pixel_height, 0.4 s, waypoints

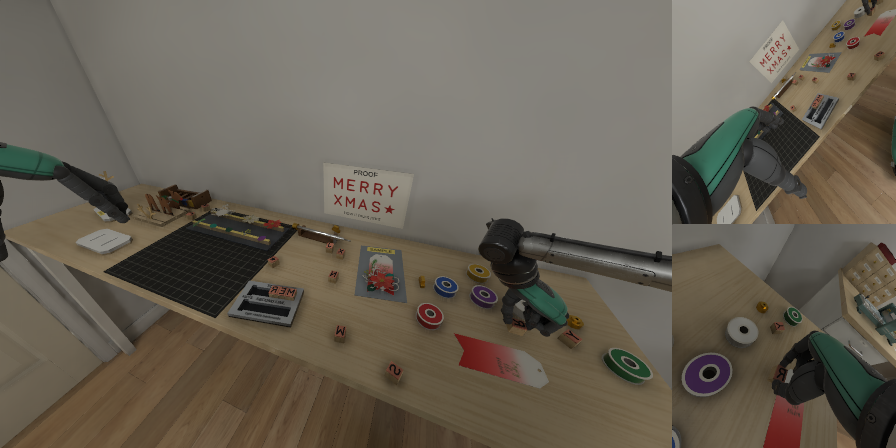R 390 423 286, 1 100 0, 93 -1 -36, 11, tips 15 28 124, 15 64 125, 7 43 69, -9 40 61, -21 40 55. L -364 175 250, 0 100 0, -63 0 -77, 96, tips 15 12 123, 21 -106 124, 4 -106 125, -13 -107 122, -28 -104 102. Base. Head -5 26. Camera 476, 1 54 84, 100 -1 0

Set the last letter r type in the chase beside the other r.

R472304083500463503489t501510498i501489497m500500496r499500496l500501497 L064230301 B500500500
